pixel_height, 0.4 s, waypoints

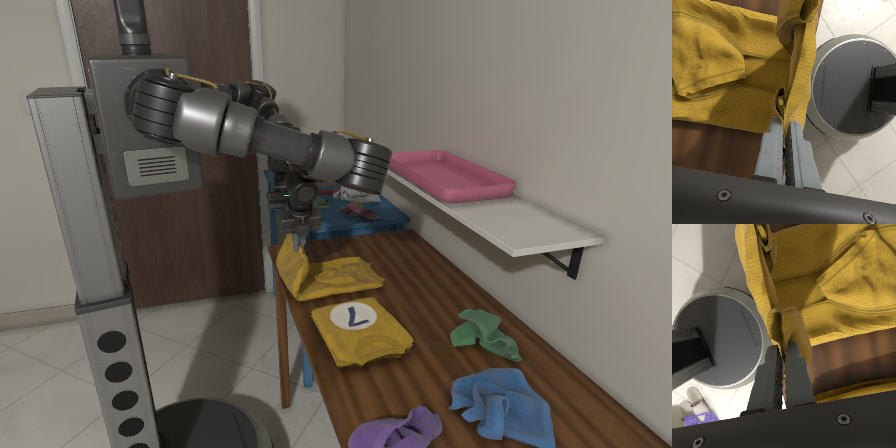R -102 532 1121, -8 96 28, 96 -1 29, 5. L -143 532 1247, 10 96 -27, -96 1 -29, 5. Base. Camera 699, 0 38 93, 100 -1 0

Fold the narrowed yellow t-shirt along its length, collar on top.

R300247164499500501498 L290229164499500501498 B580500501
